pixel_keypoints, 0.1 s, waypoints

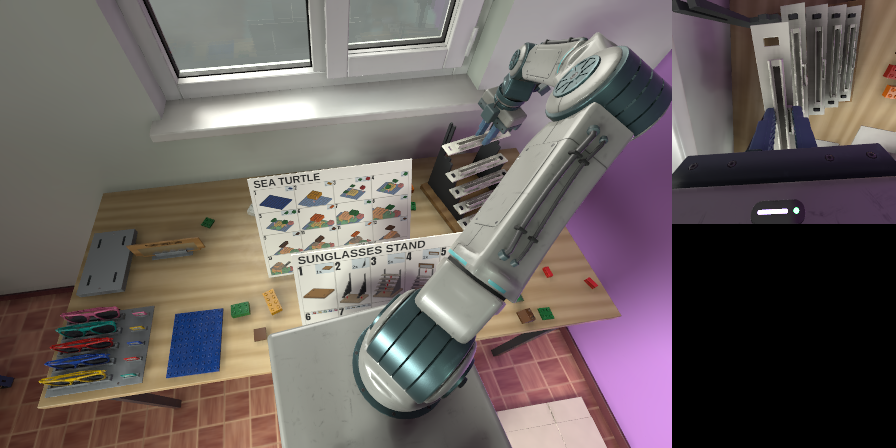R 405 -239 884, -5 45 89, 38 83 -40, 20. Base. Head -14 57. Camera 871, 0 -54 -84

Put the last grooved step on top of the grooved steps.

R669326547646371536650377546 B499500499 E502500
